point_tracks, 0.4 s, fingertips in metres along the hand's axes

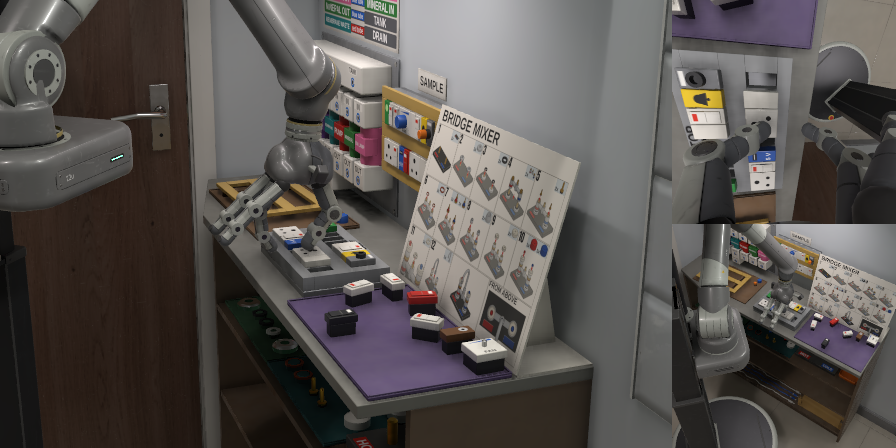R -74 27 1790, -11 96 26, -93 -1 -36, 41, tips 0 -29 171, 30 124 158, 0 35 178, -30 124 157. Base. Camera 633, 0 -95 -30
0: (298.3, 169.7, 1.759)
1: (308.0, 239.2, 1.801)
2: (273.7, 239.0, 1.779)
3 thumb: (0.000, -0.029, 0.171)
4 index: (0.030, 0.124, 0.158)
5 middle: (0.000, 0.035, 0.178)
6 ring: (-0.030, 0.124, 0.157)
base: (0.000, 0.000, 0.000)

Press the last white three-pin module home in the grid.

0: (297.9, 171.3, 1.760)
1: (301.7, 241.4, 1.799)
2: (272.3, 239.7, 1.779)
3 thumb: (0.000, -0.027, 0.174)
4 index: (0.030, 0.121, 0.160)
5 middle: (0.000, 0.019, 0.174)
6 ring: (-0.030, 0.122, 0.159)
